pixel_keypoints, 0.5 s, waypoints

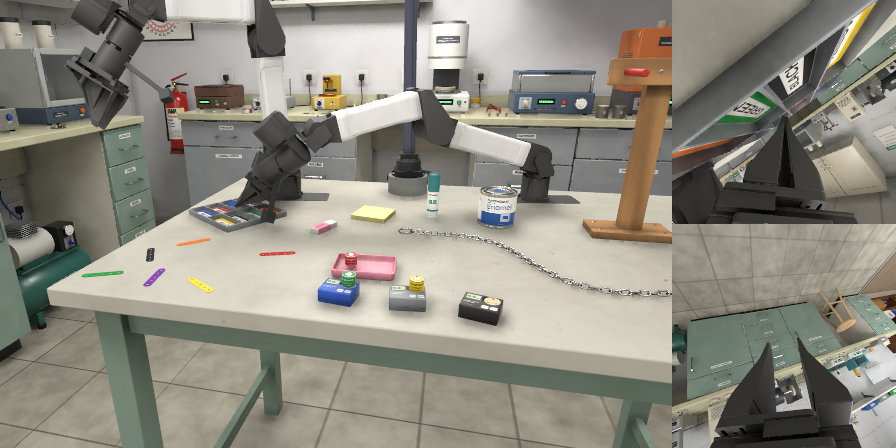R -472 -205 933, -53 85 0, 12 7 -99, 32. L -218 -46 1043, -72 37 58, -68 -55 -49, 1. Camera 322, -1 -94 -33

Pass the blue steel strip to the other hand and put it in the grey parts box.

R297271500271350500261344500 L437435501397463499407475503
